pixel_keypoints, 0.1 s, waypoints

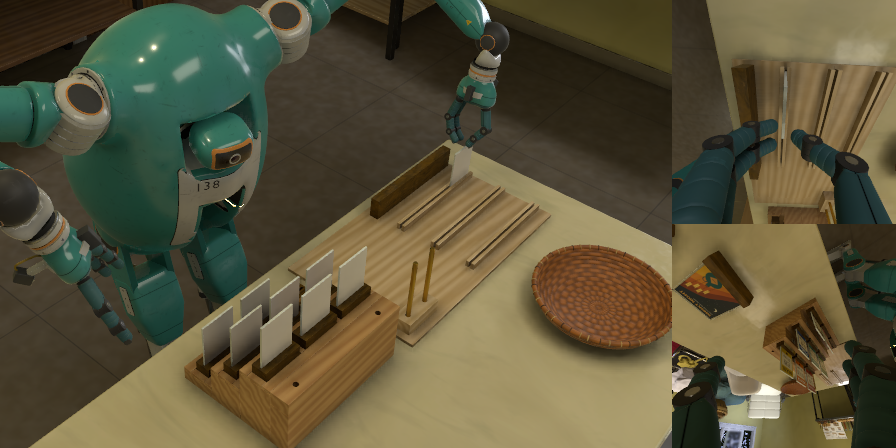R -318 107 1301, 41 60 68, -31 -61 73, 126, tips 0 -75 146, 12 74 147, -12 74 147. L 288 -193 2021, -18 84 50, 77 44 -47, 14, tips 0 16 146, 12 -15 146, -12 -15 147. Base. Camera 2025, 5 -77 -64

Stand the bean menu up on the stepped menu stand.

R231536501288662500275560501t500500500i500500500m500500500 L642299505635377505621367506t500500500i500500499m500500500 B500500501
